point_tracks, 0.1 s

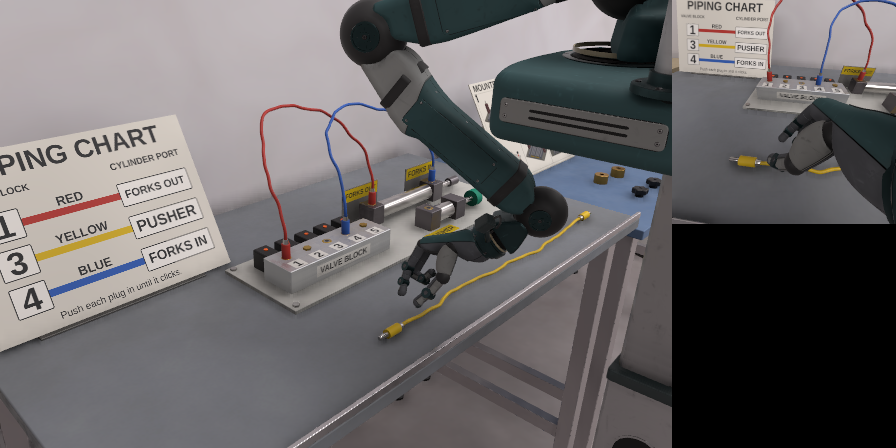R 122 112 992, -53 85 2, -53 -35 77, 13, tips 15 27 124, 15 67 125, 6 44 74. Base. Camera 1403, 1 -91 -41
0: (450.9, 229.2, 0.990)
1: (417.5, 297.0, 0.980)
2: (404.7, 288.1, 1.005)
3: (0.015, 0.027, 0.124)
4: (0.015, 0.067, 0.125)
5: (0.006, 0.044, 0.074)
base: (0.000, 0.000, 0.000)

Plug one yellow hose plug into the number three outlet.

0: (453.8, 232.4, 0.983)
1: (421.7, 301.4, 0.971)
2: (408.4, 292.7, 0.996)
